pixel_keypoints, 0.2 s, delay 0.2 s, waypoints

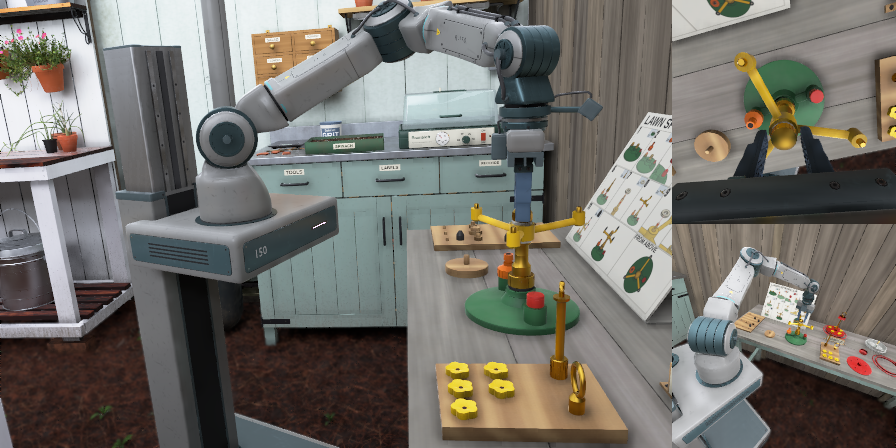R 277 -22 816, 6 96 26, -27 26 -93, 37. Base. Camera 365, -7 -97 -25

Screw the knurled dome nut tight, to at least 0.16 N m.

R686356501675473492693481510 B500500500
